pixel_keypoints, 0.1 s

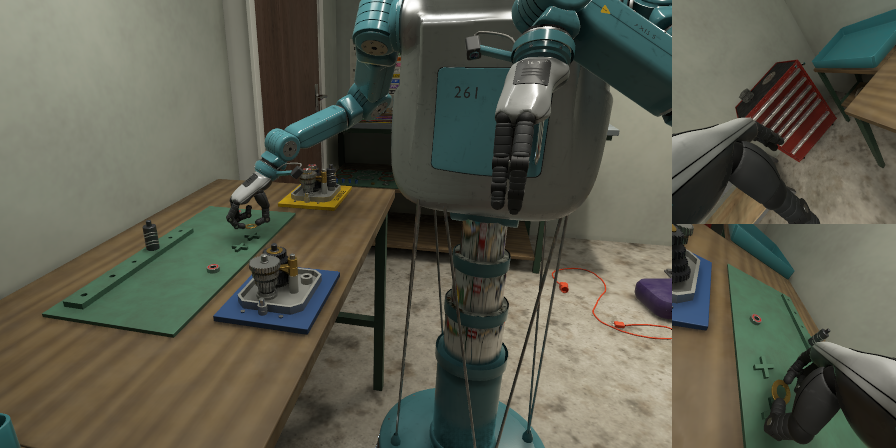R -213 11 1158, 2 93 37, -89 19 -43, 14, tips 17 26 106, 18 66 108, 7 44 68. L 198 -46 531, 2 93 37, 40 -34 85, 96, tips 15 12 123, 21 -106 124, 4 -106 125. Base. Camera 471, -2 -93 -37

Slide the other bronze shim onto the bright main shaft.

R407434454416505454405508458t500501499i501497499m500500497 L684275500 B500500500
